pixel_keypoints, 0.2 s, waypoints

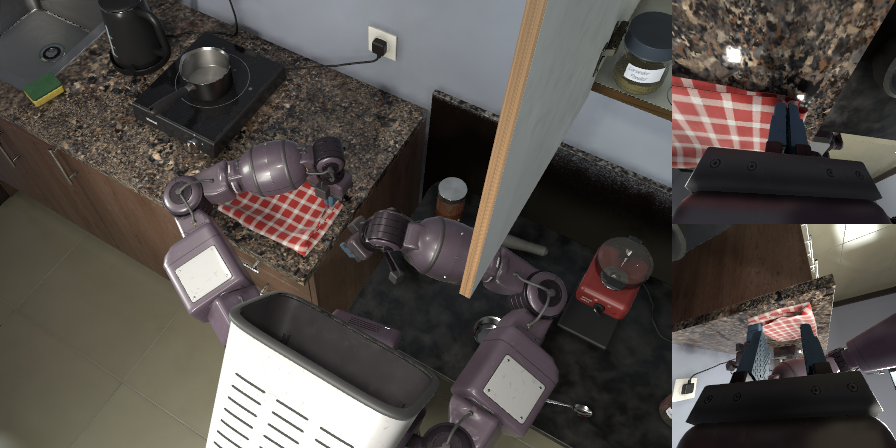R 44 41 1558, -35 16 92, -67 65 -36, 40. L -10 -66 1751, 4 53 85, 85 43 -31, 2. Camera 2383, -5 -53 -85

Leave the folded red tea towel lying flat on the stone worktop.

R540514500 L492413495497458496492454495
